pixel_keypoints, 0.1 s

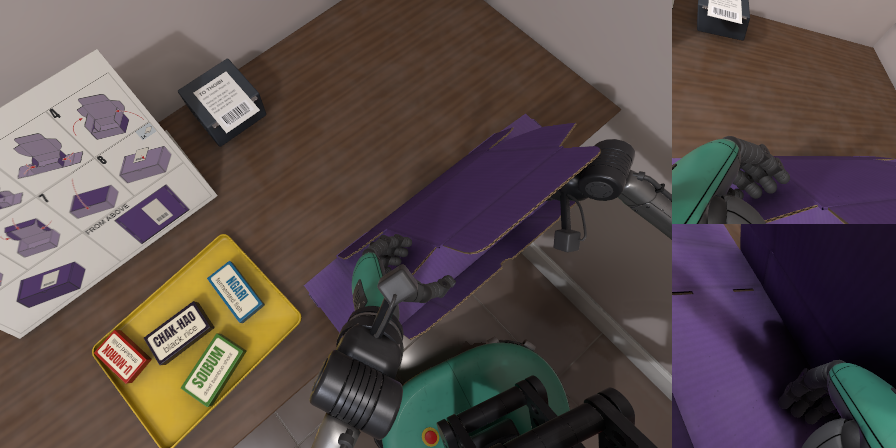R 270 -25 702, 10 33 94, -93 -31 20, 63, tips 15 8 124, 21 86 125, 4 86 125, -12 87 122, -27 88 109. L 115 52 508, 79 -14 60, 57 53 -63, 64, tips 15 -7 124, 21 -86 125, 4 -86 125, -13 -89 121, -28 -89 109. Base. Camera 1449, -3 -31 -95

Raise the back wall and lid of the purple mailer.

R661439524669491514621471521t500500500i501506500m499503501r500499500l500500500 L516585507607583507565530502t500500500i500500500m500500500r499506501l500500500 B500500500
